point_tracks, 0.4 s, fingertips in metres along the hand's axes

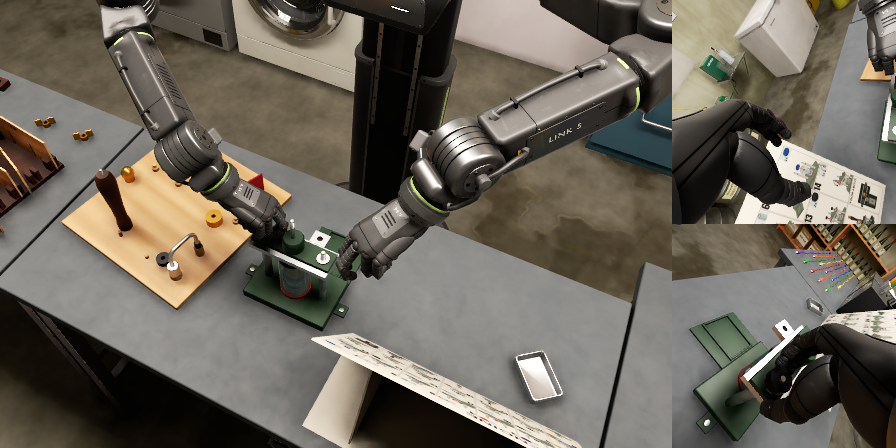R -127 5 1004, -3 59 81, 98 19 -10, 36, tips 13 15 105, 20 64 105, 5 62 105, -8 33 55, -18 33 50. L 48 50 787, -2 59 81, 92 -31 25, 50, tips 12 -8 104, 20 -70 106, 5 -71 105, -8 -34 56, -18 -33 50. Base. Camera 985, 2 -59 -81
0: (254.5, 180.6, 0.906)
1: (244.1, 223.0, 1.006)
2: (275.9, 229.4, 1.001)
3 thumb: (0.013, 0.015, 0.105)
4 index: (0.020, 0.064, 0.105)
5 middle: (0.005, 0.062, 0.105)
6 ring: (-0.008, 0.033, 0.055)
7 little: (-0.018, 0.033, 0.050)
10: (377.6, 205.0, 0.690)
11: (394.3, 252.0, 0.795)
12: (346.9, 269.1, 0.778)
13 thumb: (0.012, -0.008, 0.104)
14 index: (0.020, -0.070, 0.106)
15 middle: (0.005, -0.071, 0.105)
16 ring: (-0.008, -0.034, 0.056)
17 little: (-0.018, -0.033, 0.050)
base: (0.000, 0.000, 0.000)

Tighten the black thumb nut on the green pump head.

0: (254.4, 180.0, 0.905)
1: (244.5, 227.7, 1.000)
2: (277.7, 224.2, 1.005)
3 thumb: (0.012, 0.015, 0.105)
4 index: (0.020, 0.063, 0.105)
5 middle: (0.005, 0.063, 0.105)
7 little: (-0.018, 0.033, 0.049)
10: (378.0, 205.6, 0.690)
11: (394.6, 252.5, 0.795)
12: (347.2, 269.6, 0.778)
13 thumb: (0.013, -0.008, 0.104)
17 little: (-0.017, -0.032, 0.049)
